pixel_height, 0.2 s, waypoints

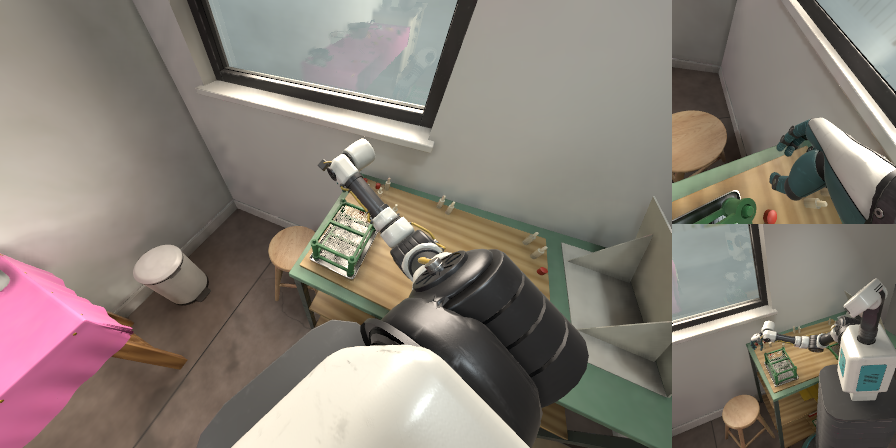R 26 571 633, 1 100 -1, -26 1 97, 33, tips 15 23 124, 24 71 126, 6 71 125, -10 40 66, -21 39 59. Base. Head -40 52. Camera 705, 0 79 62, 100 0 0

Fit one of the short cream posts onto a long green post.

R354181121501499501499t500500500i500500500r500500499l500500500 B500500500
